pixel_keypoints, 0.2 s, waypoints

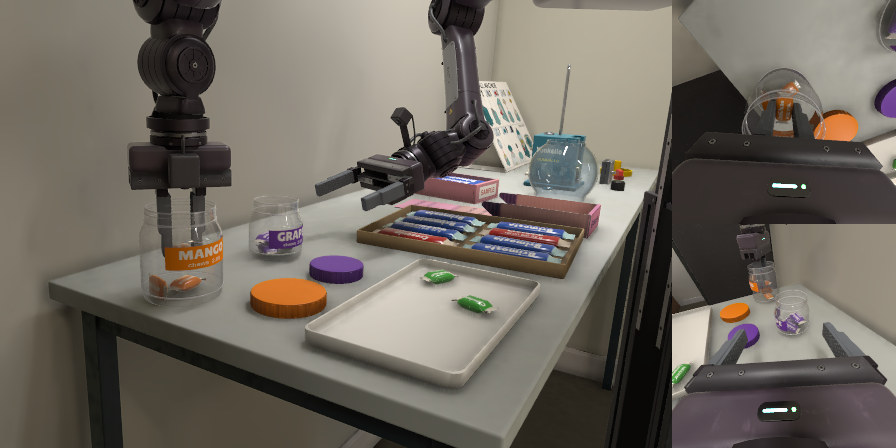R 14 -46 918, -78 36 -50, -60 -22 77, 110. L -184 25 701, -4 97 24, 93 -6 37, 23. Base. Camera 265, 3 -97 -24

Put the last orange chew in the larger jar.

R563419500534467500484445500 L343380499367528502325532498 B500500500
